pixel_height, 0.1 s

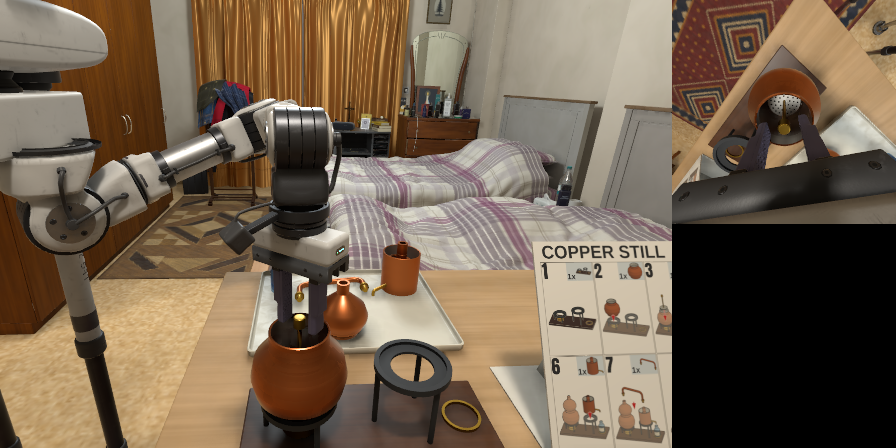R -37 283 426, 0 100 0, -85 0 53, 38. Base. Camera 477, 1 34 94, 100 -3 0

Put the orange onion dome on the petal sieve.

R304295215500496500500
